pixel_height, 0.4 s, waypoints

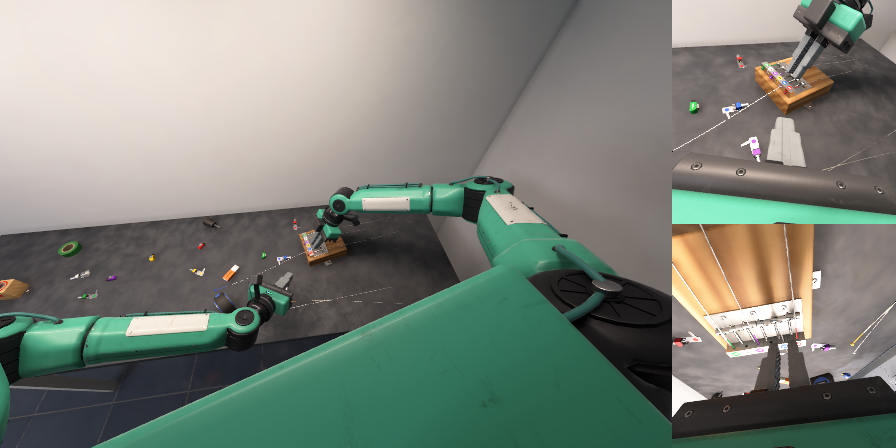R -74 678 447, -47 87 -18, 37 0 -93, 10. L -146 646 301, 31 47 83, 93 0 -36, 0. Base. Head -22 51. Camera 760, 0 78 62, 100 0 0

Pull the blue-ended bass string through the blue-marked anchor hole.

R315245067498500504500 L287276114 B500500500
